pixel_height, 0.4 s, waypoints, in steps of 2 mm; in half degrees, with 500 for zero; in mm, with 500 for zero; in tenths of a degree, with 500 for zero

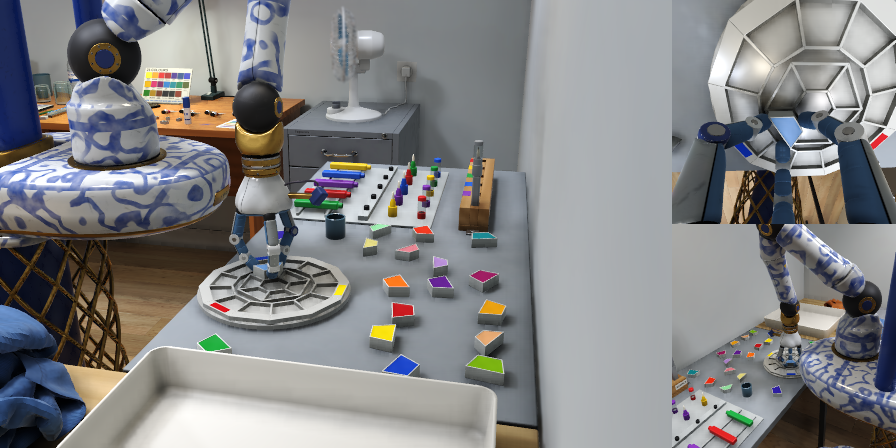R -115 438 1000, 2 100 -5, -68 -3 -74, 33, tips 0 -25 146, 24 13 148, -20 10 146. Base. Camera 1253, 0 35 94, 100 1 0

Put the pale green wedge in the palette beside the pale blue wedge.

R267260409500500500508t500496500i503501499m494504500
